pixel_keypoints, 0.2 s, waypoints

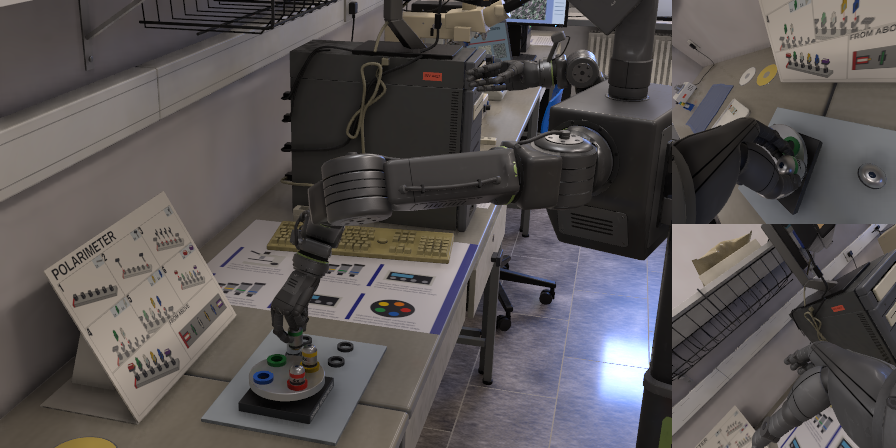R 310 -308 1910, -89 30 -34, -42 -27 87, 81, tips 13 -10 103, 18 89 104, 3 90 105, -11 90 102, -24 88 86. L -74 191 1623, 14 86 49, 72 -43 54, 20, tips 13 -22 104, 20 -54 106, 5 -55 105, -8 -35 47, -18 -35 43. Base. Camera 871, 0 -93 -36

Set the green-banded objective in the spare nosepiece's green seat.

R692260500660285500633276500 L441575486449651489444663489t501485496i499509497m500507498r500501501l500500500 B500500500
